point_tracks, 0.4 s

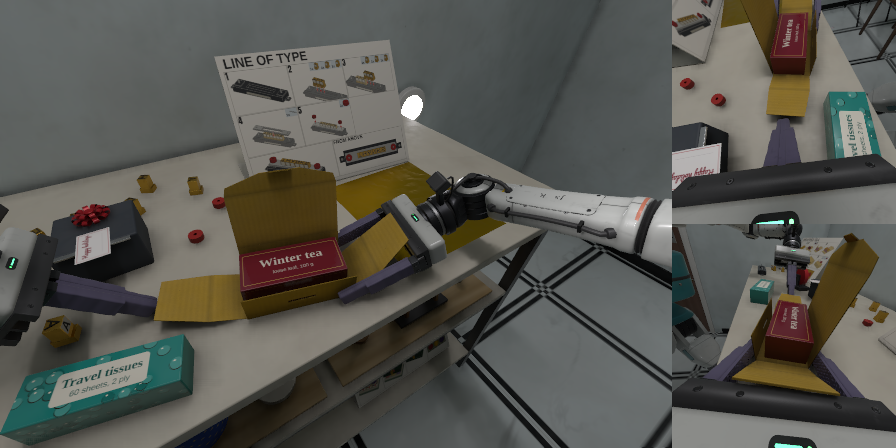R 1 75 496, -88 46 3, -30 -62 72, 101. L -278 119 429, 55 39 73, 48 57 -67, 0. Base. Camera 397, 0 -76 -65
0: (399.6, 234.8, 0.492)
1: (347.7, 296.7, 0.453)
2: (325.8, 243.6, 0.540)
10: (36.7, 285.2, 0.341)
11: (143.9, 310.2, 0.423)
12: (143.2, 299.8, 0.436)
base: (0.000, 0.000, 0.000)

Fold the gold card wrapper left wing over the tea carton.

0: (399.6, 234.7, 0.492)
1: (347.7, 296.4, 0.453)
2: (325.9, 243.7, 0.539)
10: (46.5, 264.2, 0.330)
11: (155.5, 294.7, 0.409)
12: (155.1, 283.8, 0.423)
